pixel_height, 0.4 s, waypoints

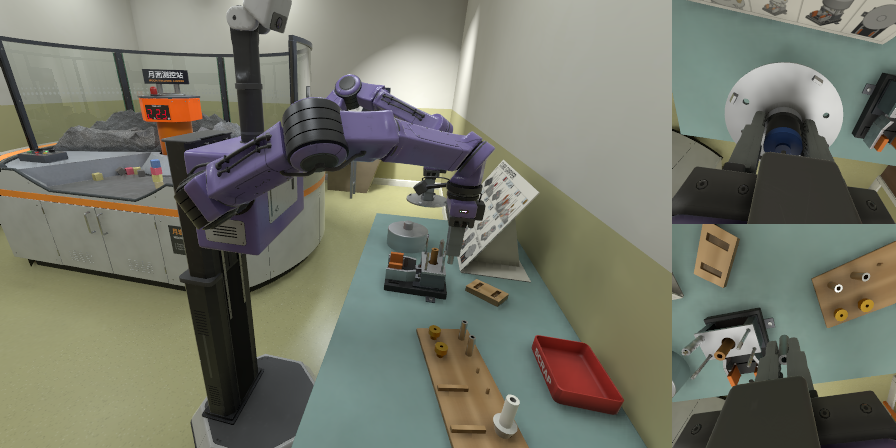R 270 333 645, 0 100 1, -23 1 -97, 12. L 311 327 1019, 0 100 0, -24 0 -97, 43. Base. Camera 507, 1 40 92, 100 -2 0

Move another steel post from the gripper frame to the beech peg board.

R469288139499500500488 L427194181500500500490 B500500500
